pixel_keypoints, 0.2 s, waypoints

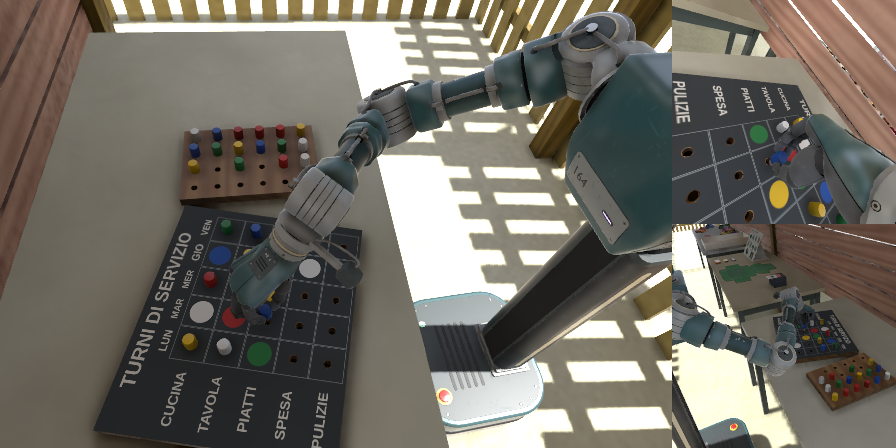R -113 137 678, -7 56 82, -82 44 -37, 13, tips 15 32 124, 24 60 126, 6 60 125, -10 43 57, -21 41 52. Base. Camera 715, 7 -56 -82

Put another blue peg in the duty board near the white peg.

R423575503434622499424631506t500508498i499495498m500496498r500500499l500500499
